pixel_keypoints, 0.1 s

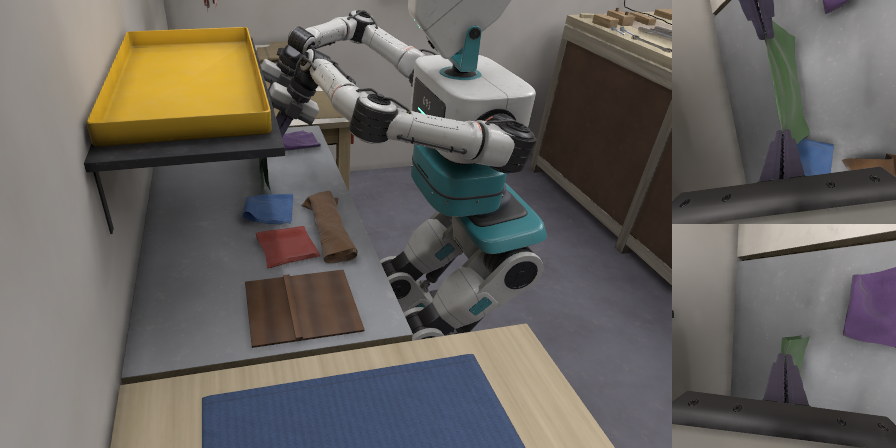R -225 -303 1552, -50 79 35, 83 34 44, 2. L -184 -203 1407, -52 73 44, 84 33 44, 2. Base. Camera 756, 1 -83 -56

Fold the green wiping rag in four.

R442292500421344501425347499 L452330500433387499428384501 B500500500
